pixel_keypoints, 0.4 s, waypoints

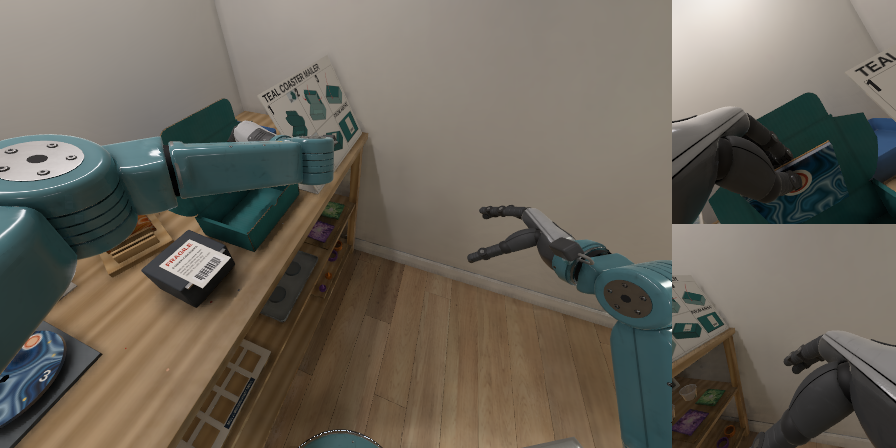R 282 18 473, -57 14 81, 49 -73 47, 96, tips 15 -12 123, 21 106 124, 4 106 125. L -188 -151 538, -43 14 89, 73 63 25, 1, tips 15 -39 124, 21 -55 125, 3 -55 125. Base. Camera 484, 0 -68 -73

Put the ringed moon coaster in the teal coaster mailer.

R724500501 L398394672406439638402434647t502473488i498518492m501509496 B500500500
